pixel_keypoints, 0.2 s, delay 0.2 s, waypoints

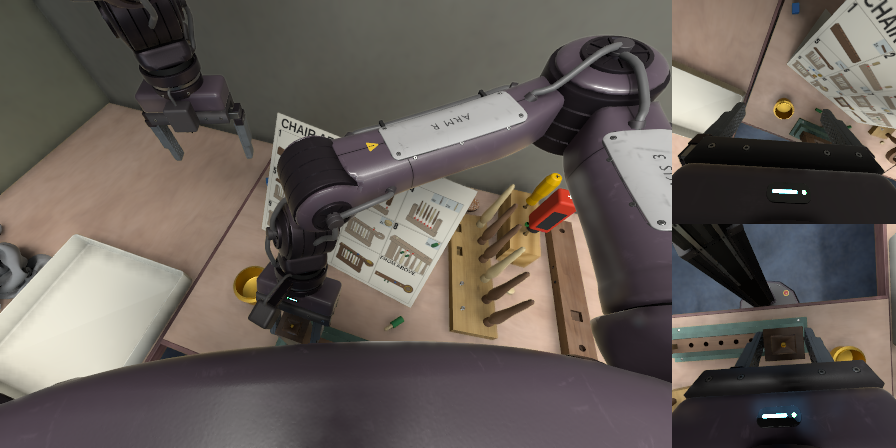R -66 175 457, -14 82 56, -95 -28 16, 58. L -210 -125 483, 0 52 86, 100 -4 2, 110. Base. Camera 683, 0 -51 -86

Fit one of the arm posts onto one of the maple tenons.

R457556358479662378429635383 L344291500415388500339391500 B500500500
